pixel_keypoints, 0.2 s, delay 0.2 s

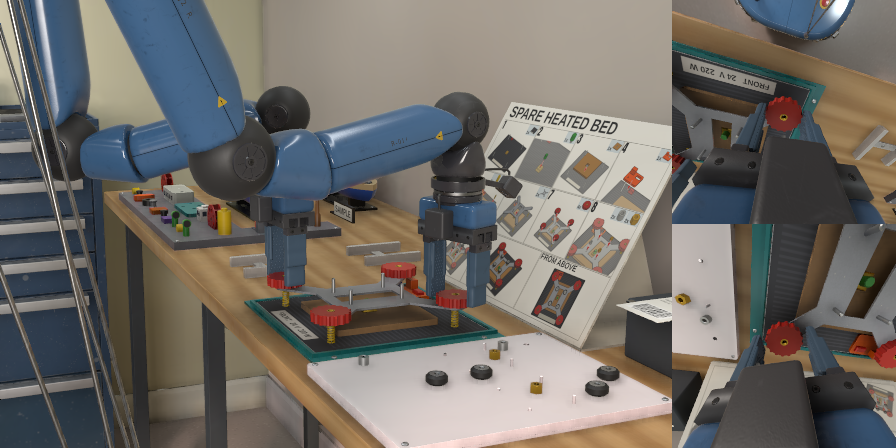R 157 88 1349, 0 98 21, -67 -15 72, 60. L -71 68 1446, 1 98 20, -45 -18 87, 50. Base. Camera 405, 0 -98 -20

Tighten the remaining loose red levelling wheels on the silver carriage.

R620465500643609498594590501 L448445501449561506447582494 B500500500
